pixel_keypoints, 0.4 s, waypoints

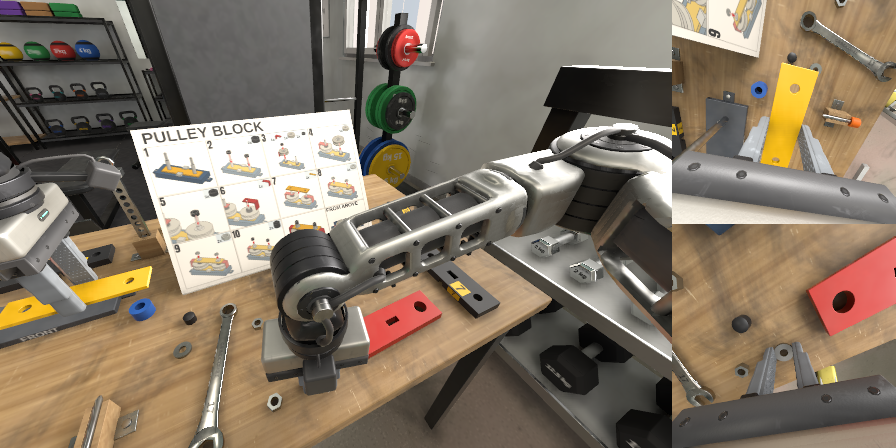R -22 212 333, 0 81 58, 98 -10 14, 23. L -326 83 307, 0 81 58, 42 53 -73, 40. Base. Head 0 36. Camera 379, 0 -81 -58

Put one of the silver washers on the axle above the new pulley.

R478657500475732504490728495 L283433599328560630329547531 B500500500 E500500
